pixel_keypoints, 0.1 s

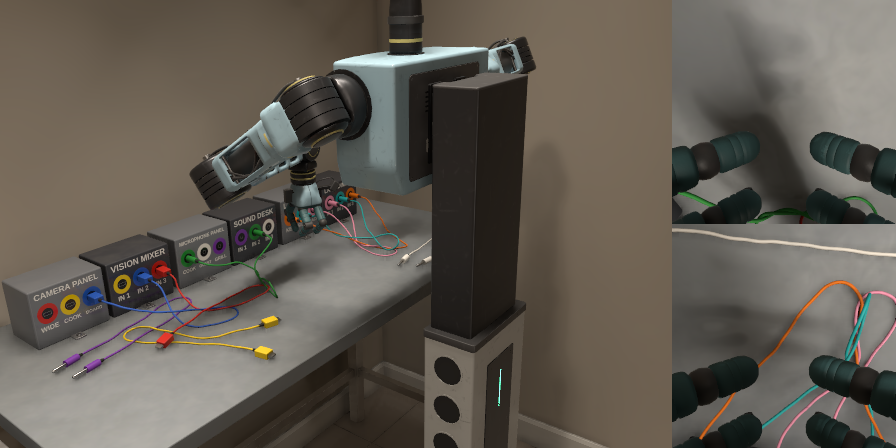R 168 -95 1759, 4 94 33, -43 31 -85, 24, tips 19 -20 109, 19 20 109, -19 20 109, -19 -20 109. L -71 28 1569, 4 94 34, 44 29 -85, 24, tips 19 20 109, 19 -20 109, -19 -20 109, -19 20 109. Base. Camera 641, -4 -94 -33

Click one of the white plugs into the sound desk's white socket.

R560381500564442502557450498t500500500i500500500m500500500r500500500 L482451482491525487478522476t500500500i500500500m500500500r500500500 B500500500
